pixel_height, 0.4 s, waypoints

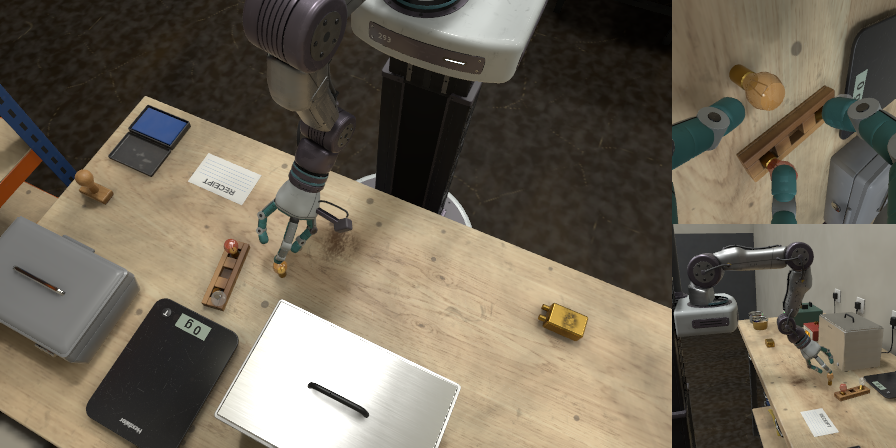R -121 797 371, -39 76 -52, -76 -58 -29, 47, tips 0 -30 123, 26 15 123, -27 15 123. Camera 875, -3 89 46, 100 3 0

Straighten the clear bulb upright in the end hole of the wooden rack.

R233270093547469491501t500500500i500500499m500500500
